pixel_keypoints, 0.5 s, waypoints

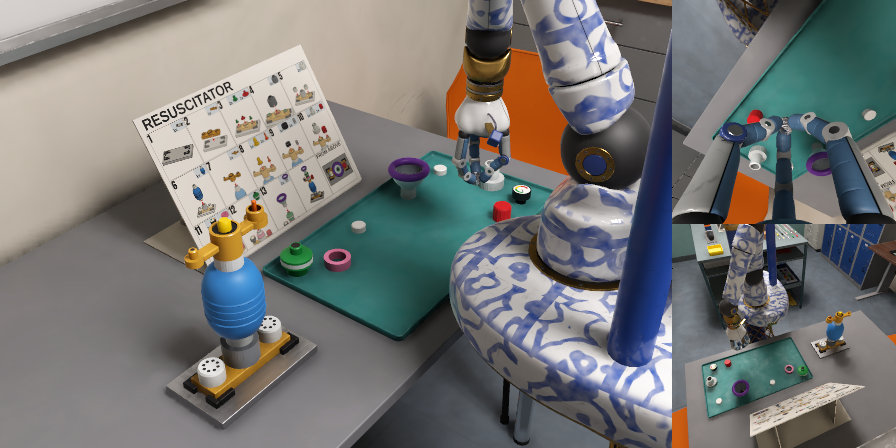R 246 -88 1375, 3 83 56, -90 -22 38, 9, tips 0 -10 146, 12 7 146, -11 6 145. Base. Camera 833, -3 -83 -55

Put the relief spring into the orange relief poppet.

R578263382582374388570371386t500512494i484491490m515492491 B500500500
